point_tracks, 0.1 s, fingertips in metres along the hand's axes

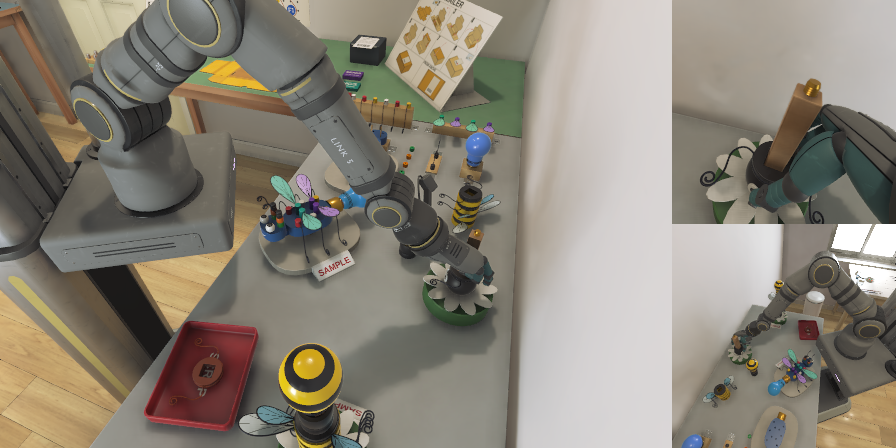R 220 78 645, 29 41 86, 78 43 -46, 44, tips 13 0 104, 12 78 105, 5 36 62. Base. Camera 594, -2 -72 -70
0: (464.2, 243.6, 0.541)
1: (446.9, 260.1, 0.660)
2: (482.2, 278.4, 0.630)
3 thumb: (0.013, 0.000, 0.104)
4 index: (0.012, 0.078, 0.105)
5 middle: (0.005, 0.036, 0.062)
base: (0.000, 0.000, 0.000)

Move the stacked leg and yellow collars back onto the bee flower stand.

0: (466.6, 236.0, 0.530)
1: (448.7, 254.2, 0.649)
2: (484.5, 272.4, 0.619)
3 thumb: (0.012, 0.001, 0.104)
